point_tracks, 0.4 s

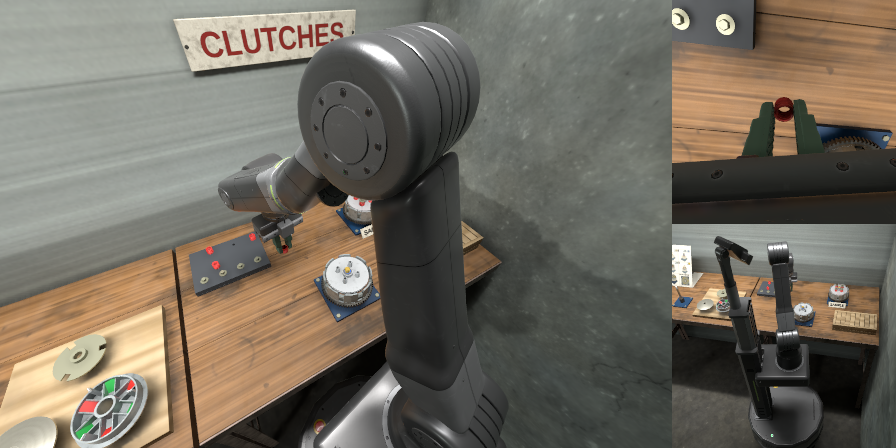R -140 59 668, -1 70 71, 77 -45 46, 17. Base. Head 50 45. Camera 1476, 0 -71 -71
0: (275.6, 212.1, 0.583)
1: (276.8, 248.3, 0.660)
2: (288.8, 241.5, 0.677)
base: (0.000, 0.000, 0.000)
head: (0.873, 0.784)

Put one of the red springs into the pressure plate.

0: (320.3, 214.7, 0.534)
1: (319.0, 252.2, 0.614)
2: (325.3, 247.9, 0.623)
